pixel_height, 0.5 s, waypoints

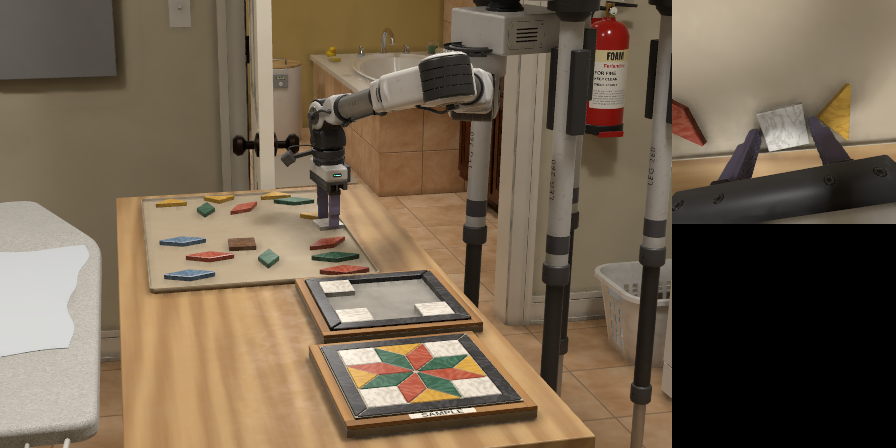R -17 632 2101, 0 100 1, -34 -1 94, 60. Base. Camera 655, 0 29 96, 100 0 0

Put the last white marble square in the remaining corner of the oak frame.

R327217022500500500487
